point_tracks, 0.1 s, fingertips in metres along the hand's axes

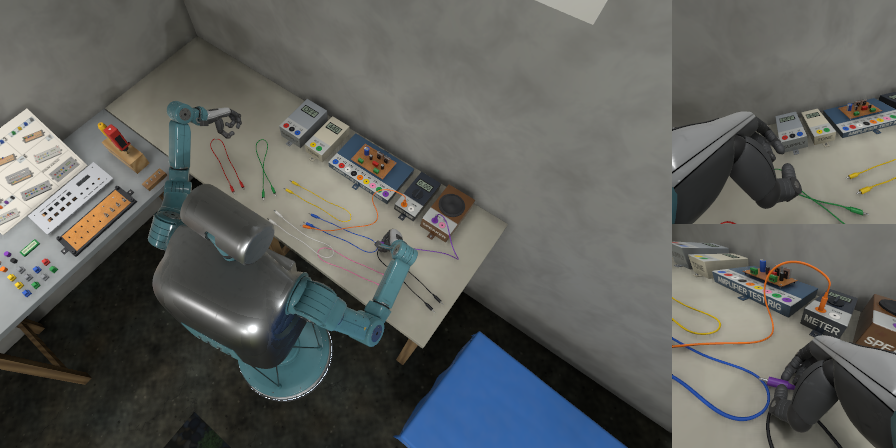R 176 77 1658, -46 31 83, 43 -74 52, 1, tips 17 34 106, 19 57 107, 6 44 73. L -368 -340 1586, 47 58 66, -47 80 -37, 9, tips 17 -30 106, 18 -64 108, 6 -43 74. Base. Camera 1527, -3 -44 -90
0: (398.4, 233.9, 1.559)
1: (379.3, 245.0, 1.653)
2: (381.4, 240.8, 1.664)
3 thumb: (0.017, 0.034, 0.106)
4 index: (0.019, 0.057, 0.107)
5 middle: (0.006, 0.044, 0.073)
10: (214.5, 106.4, 1.506)
11: (233.5, 134.0, 1.580)
12: (237.9, 128.4, 1.591)
13 thumb: (0.017, -0.030, 0.106)
14 index: (0.018, -0.064, 0.108)
15 middle: (0.006, -0.043, 0.074)
base: (0.000, 0.000, 0.000)

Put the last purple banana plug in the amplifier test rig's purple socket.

0: (398.4, 233.7, 1.557)
1: (379.2, 244.8, 1.651)
2: (381.2, 240.9, 1.661)
3 thumb: (0.018, 0.037, 0.105)
4 index: (0.020, 0.054, 0.106)
5 middle: (0.006, 0.044, 0.070)
10: (214.5, 106.4, 1.506)
11: (233.6, 134.0, 1.580)
12: (238.0, 128.3, 1.591)
13 thumb: (0.017, -0.029, 0.106)
14 index: (0.018, -0.064, 0.107)
